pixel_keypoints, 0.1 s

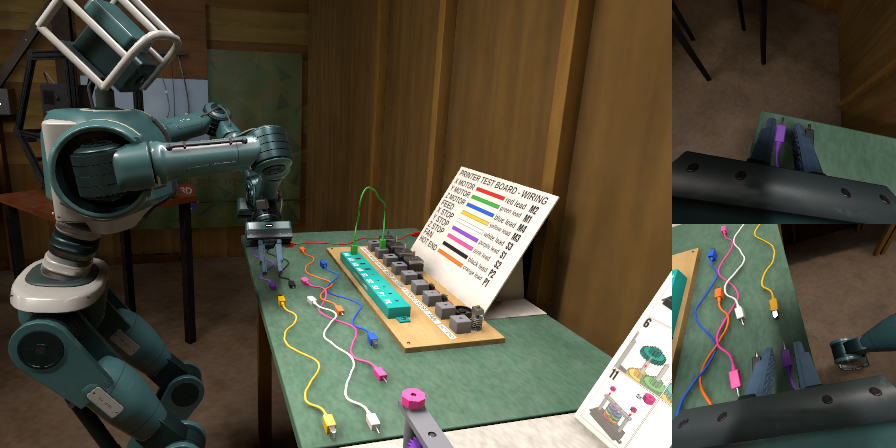R -152 107 1228, 15 86 -49, -97 3 -25, 25. L -258 0 1628, -20 50 84, 97 -3 25, 22. Base. Camera 467, 3 -97 -25

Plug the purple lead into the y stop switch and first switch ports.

R431511504444576503428576505 L421478503423507502413508504 B500500500
